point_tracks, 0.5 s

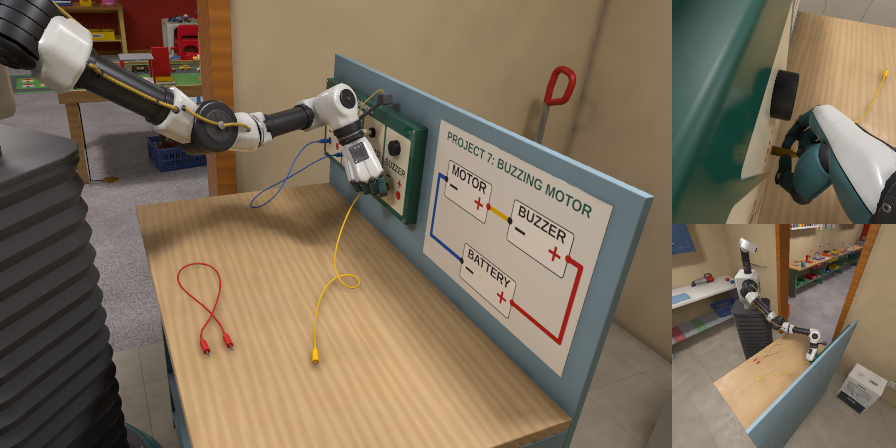R 103 -77 1264, 32 60 73, 23 70 -67, 0, tips 15 36 106, 19 57 108, 7 45 63, -10 43 56, -22 41 51. Base. Camera 1464, 5 -89 -45
0: (365.1, 153.4, 1.176)
1: (378.4, 186.7, 1.271)
2: (381.0, 192.4, 1.257)
3: (0.015, 0.036, 0.106)
4: (0.019, 0.057, 0.108)
5: (0.007, 0.045, 0.063)
6: (-0.010, 0.043, 0.056)
7: (-0.022, 0.041, 0.051)
base: (0.000, 0.000, 0.000)

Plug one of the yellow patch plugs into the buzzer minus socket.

0: (368.0, 151.7, 1.179)
1: (382.7, 185.3, 1.271)
2: (384.9, 191.0, 1.258)
3: (0.021, 0.058, 0.091)
4: (0.023, 0.036, 0.093)
7: (-0.021, 0.041, 0.052)
